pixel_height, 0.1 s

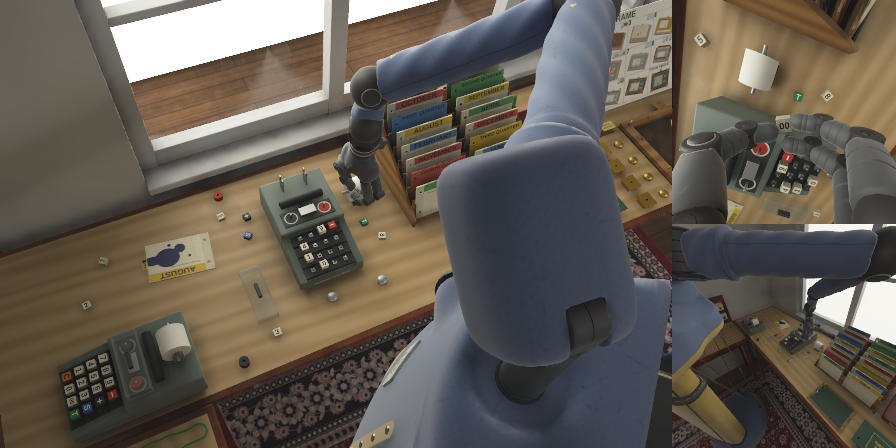R 92 1218 886, -3 100 4, 66 5 -75, 7, tips 0 -18 159, 15 16 161, -15 8 159. Base. Camera 1357, 3 84 54, 100 -3 0

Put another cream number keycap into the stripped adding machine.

R352212133499450501493t500504498i500493497m500500500 B500500500
